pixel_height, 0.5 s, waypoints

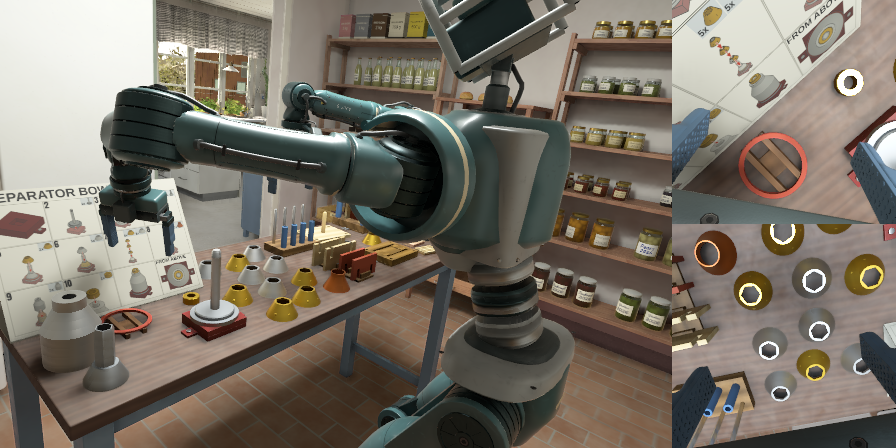R -85 214 1021, 0 100 0, -66 0 -75, 110. L -359 322 821, 0 97 26, 99 3 -10, 108. Base. Camera 470, 3 28 96, 99 -10 0

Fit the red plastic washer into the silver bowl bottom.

R290185256 L134265112517425508500 B500500500
